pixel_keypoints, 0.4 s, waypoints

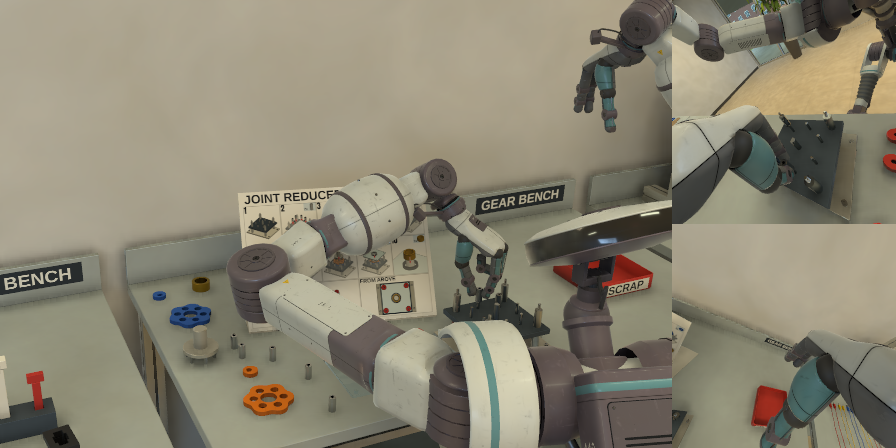R 540 -228 1834, -2 92 40, -14 -40 91, 119, tips 21 -13 152, 30 130 154, 6 130 155. L 305 137 1864, 2 93 38, -93 -12 35, 1, tips 22 -42 153, 24 -71 155, 9 -56 80. Base. Camera 959, 2 -92 -39

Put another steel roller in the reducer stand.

R765250500 L643529503639605503645607504t500498499i501503499m500500499 B500500500
